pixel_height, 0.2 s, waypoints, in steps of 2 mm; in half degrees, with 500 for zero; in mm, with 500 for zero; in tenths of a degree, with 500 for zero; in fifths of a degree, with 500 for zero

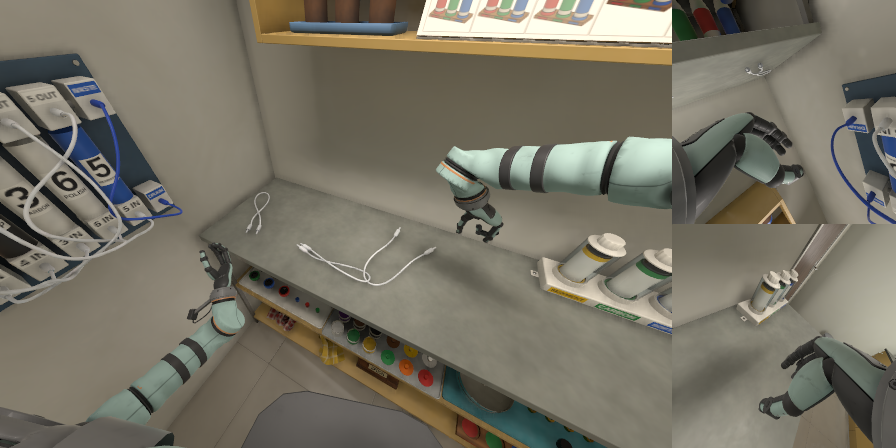R 339 405 386, 1 99 13, 89 5 -45, 32, tips 13 9 105, 13 70 105, 6 37 62. L -358 480 401, -41 -82 40, -15 -37 -92, 25, tips 13 -20 104, 18 -59 105, 3 -58 105. Base. Head 10 42. Camera 1499, 0 69 73, 100 1 0

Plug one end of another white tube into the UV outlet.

R472233547500500500501t500499500i500501500m500500500 L207249509500500499501t500500500i500501500m500500500 B501502550 E503499
